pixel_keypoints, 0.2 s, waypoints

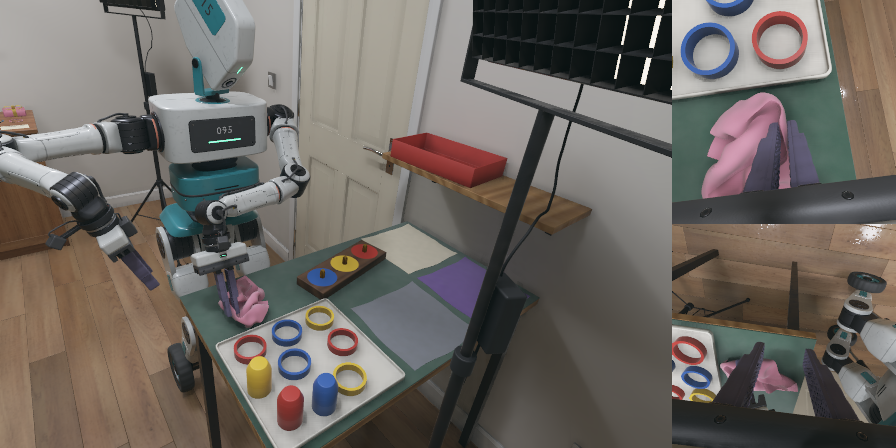R -443 125 904, 23 72 65, -60 -42 68, 50. L -270 223 992, 15 97 19, -80 23 -56, 10. Base. Camera 723, 8 -87 -48

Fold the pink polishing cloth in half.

R282525501317589500309566501 L386561501382634489408619511 B500500500
